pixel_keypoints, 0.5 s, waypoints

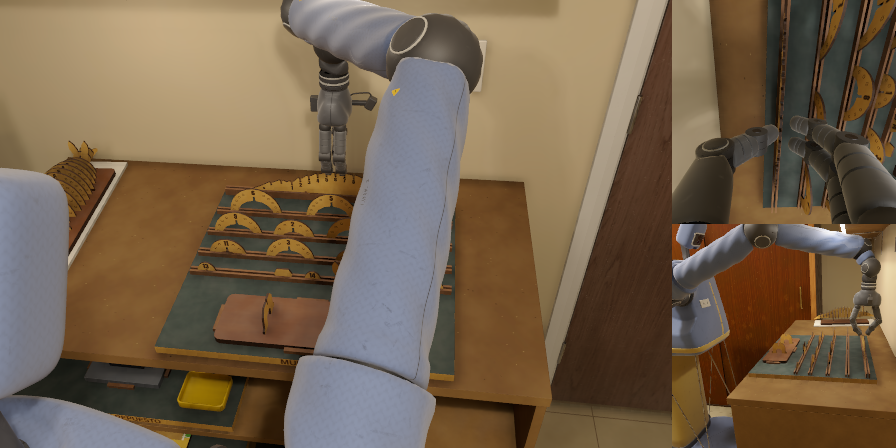R 1 -132 1363, 3 81 59, -14 59 -80, 13, tips 0 -19 176, 15 17 178, -15 17 178. Base. Camera 905, -4 -76 -65

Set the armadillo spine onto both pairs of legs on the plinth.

R499364527502428528499443525t500501500i500500500m500500500 B500500500
